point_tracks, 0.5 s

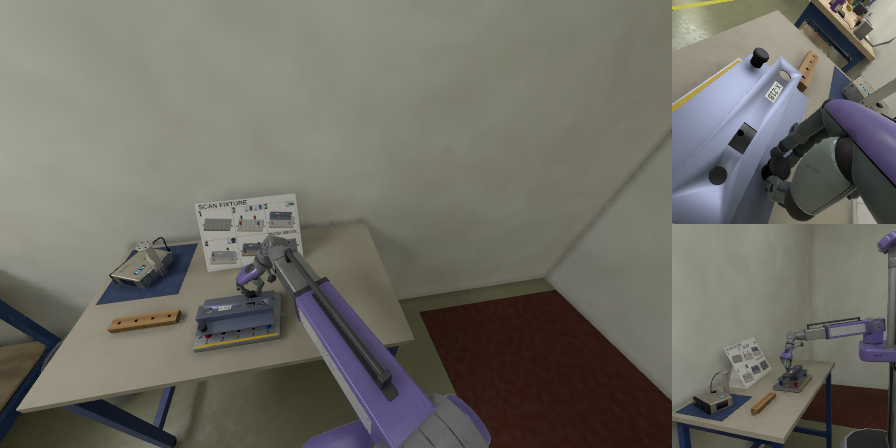R -304 251 876, 0 78 62, -99 10 -13, 17, tips 15 32 121, 24 63 123, 5 63 122, -8 29 64, -17 31 56. Base. Head -16 39. Camera 840, 0 -77 -63
0: (243.7, 270.1, 0.801)
1: (256.6, 291.3, 0.878)
2: (246.2, 292.7, 0.873)
3: (0.015, 0.032, 0.121)
4: (0.024, 0.063, 0.123)
5: (0.005, 0.063, 0.122)
6: (-0.008, 0.029, 0.064)
7: (-0.017, 0.031, 0.056)
base: (0.000, 0.000, 0.000)
head: (-0.285, 0.686)

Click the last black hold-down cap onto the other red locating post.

0: (244.1, 271.5, 0.804)
1: (254.9, 292.7, 0.880)
2: (248.8, 293.6, 0.878)
3: (0.019, 0.061, 0.108)
4: (0.022, 0.047, 0.118)
5: (0.005, 0.049, 0.116)
6: (-0.008, 0.029, 0.063)
7: (-0.017, 0.031, 0.057)
